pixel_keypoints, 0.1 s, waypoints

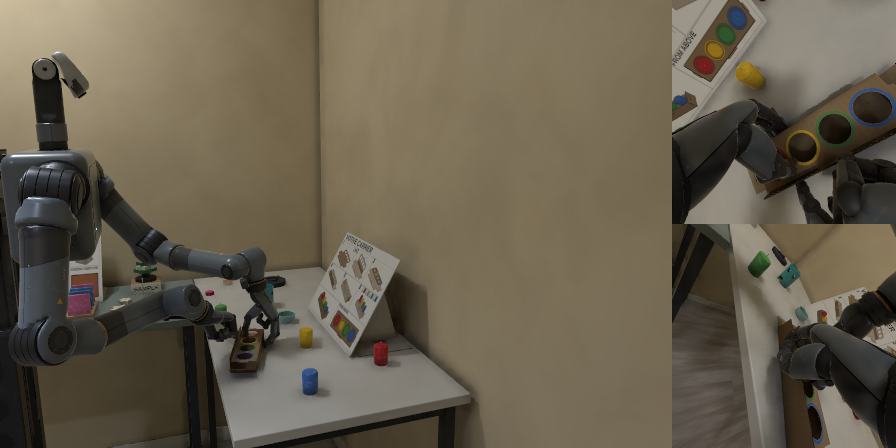R -305 341 1420, 26 94 22, 37 -30 88, 0, tips 35 78 95, 30 114 119, 6 40 65, -13 37 59. L -237 325 1487, -46 88 11, -88 -44 -18, 46, tips 17 -24 123, 27 -85 125, 6 -86 125, -13 -42 61. Base. Camera 622, -1 -98 -18

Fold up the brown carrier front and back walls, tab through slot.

R362621469375684469379679470t500500499i500497502m500501500r500500500 L435614500408662501426673500t500498500i500502500m500503500r500500500 B500500500
